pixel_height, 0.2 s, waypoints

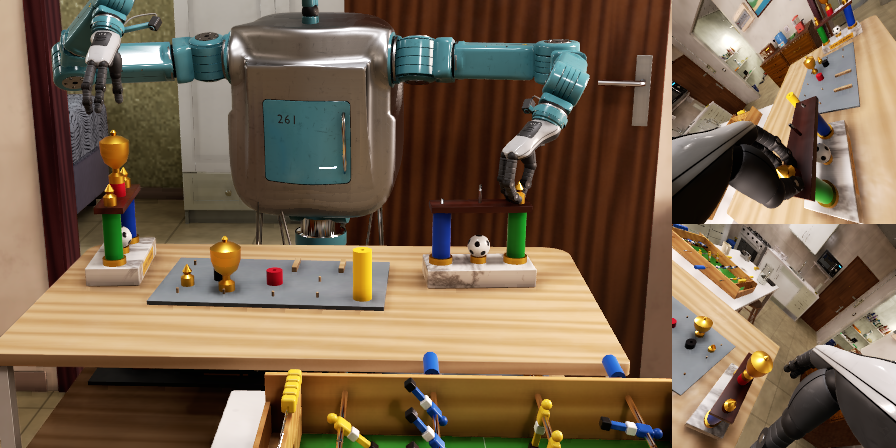R -451 300 1930, 0 100 0, -18 0 -98, 96, tips 15 -12 123, 21 106 124, 4 106 125. L 332 451 1767, 0 100 0, 76 0 65, 13, tips 21 -31 124, 26 -58 125, 5 -59 124. Base. Camera 617, 0 27 96, 100 1 0

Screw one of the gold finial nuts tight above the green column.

R106101317 L517193166500525500487t496470487i495516493m500514493 B500500500
